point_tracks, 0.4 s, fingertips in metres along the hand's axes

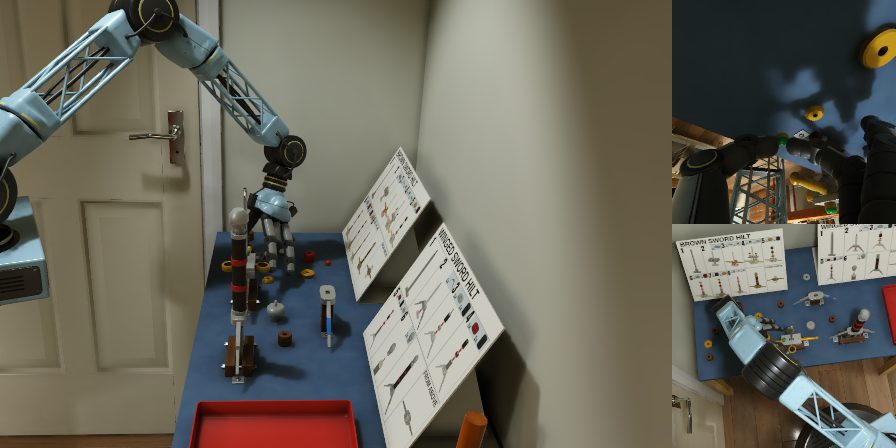R -206 83 1752, -29 96 0, 72 22 -66, 8, tips 0 -19 158, 30 106 171, 0 13 160, -30 104 172. Camera 791, 4 -93 -37
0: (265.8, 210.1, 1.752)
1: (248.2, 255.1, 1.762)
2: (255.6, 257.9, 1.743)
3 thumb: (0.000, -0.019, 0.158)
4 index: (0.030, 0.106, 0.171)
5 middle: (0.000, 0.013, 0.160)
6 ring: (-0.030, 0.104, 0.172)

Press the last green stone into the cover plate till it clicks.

0: (272.9, 194.8, 1.745)
1: (254.9, 239.8, 1.755)
2: (259.7, 241.9, 1.741)
3 thumb: (0.000, -0.016, 0.157)
4 index: (0.030, 0.102, 0.172)
5 middle: (0.000, 0.009, 0.158)
6 ring: (-0.030, 0.102, 0.172)
